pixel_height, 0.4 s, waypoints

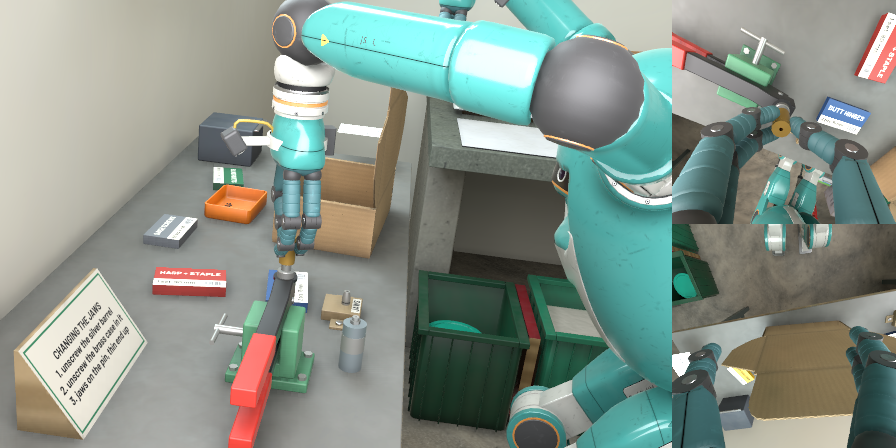R 199 201 1286, 0 100 0, -23 0 -97, 126, tips 0 -75 146, 12 74 147, -12 74 147. L -19 343 844, 0 100 0, -32 0 95, 7, tips 0 13 145, 12 -12 146, -12 -11 146. Base. Camera 480, 4 35 93, 99 -10 0

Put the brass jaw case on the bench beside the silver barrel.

R446066279 L287237139500466500493t500486494i500511495m500509497 B500500500
